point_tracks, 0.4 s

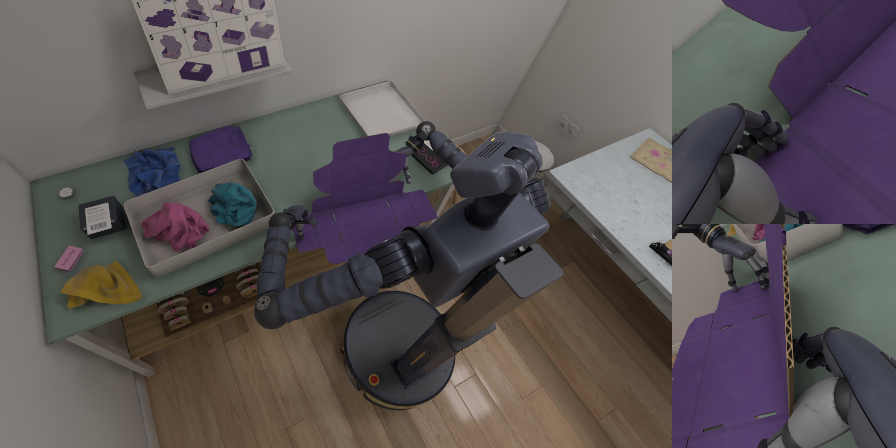R 223 -172 1426, -8 98 15, -99 -9 9, 96, tips 15 -12 123, 21 108 123, 4 106 125, -13 107 122, -28 104 102. L -123 6 1381, 16 50 85, -8 86 -50, 75, tips 15 1 124, 21 -89 125, 4 -89 125, -12 -90 122, -28 -92 108. Base. Camera 2001, 6 -53 -85
0: (395.6, 147.5, 1.408)
1: (407.4, 180.1, 1.421)
2: (377.4, 177.6, 1.431)
3: (0.015, -0.012, 0.123)
4: (0.021, 0.108, 0.123)
5: (0.004, 0.106, 0.125)
6: (-0.013, 0.107, 0.122)
7: (-0.028, 0.104, 0.102)
10: (294.2, 207.5, 1.279)
11: (300.9, 235.7, 1.358)
12: (303.9, 213.9, 1.405)
13: (0.015, 0.001, 0.124)
14: (0.021, -0.089, 0.125)
15: (0.004, -0.089, 0.125)
16: (-0.012, -0.090, 0.122)
17: (-0.028, -0.092, 0.108)
base: (0.000, 0.000, 0.000)

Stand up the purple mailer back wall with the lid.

0: (394.4, 153.4, 1.380)
1: (408.7, 183.4, 1.427)
2: (378.8, 184.6, 1.429)
4: (0.021, 0.105, 0.124)
10: (294.1, 211.1, 1.289)
11: (301.4, 235.4, 1.375)
12: (303.5, 219.7, 1.408)
13: (0.016, -0.021, 0.124)
14: (0.021, -0.080, 0.125)
15: (0.004, -0.085, 0.125)
17: (-0.028, -0.093, 0.108)
base: (0.000, 0.000, 0.001)
